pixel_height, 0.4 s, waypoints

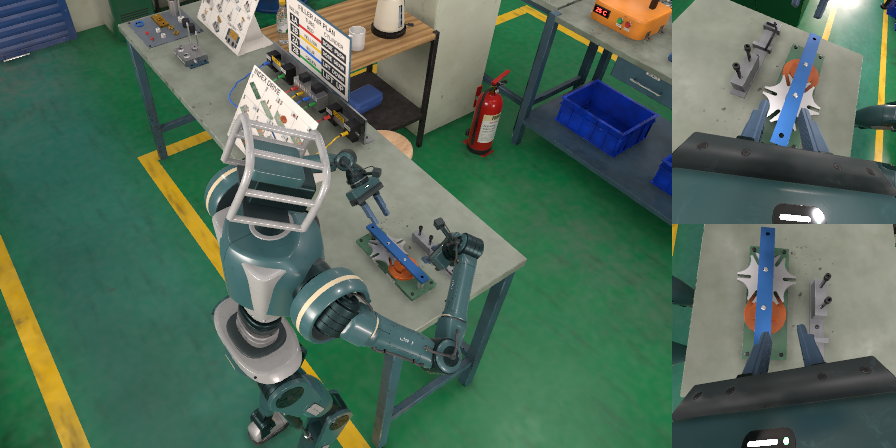R 300 1337 1095, -32 79 52, 66 -20 72, 36. L 158 1343 1253, 53 68 -51, -71 2 -71, 41. Base. Camera 1467, 1 74 67, 100 -1 0

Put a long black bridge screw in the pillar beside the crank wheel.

R431237118469466467504 L379215124 B500500500
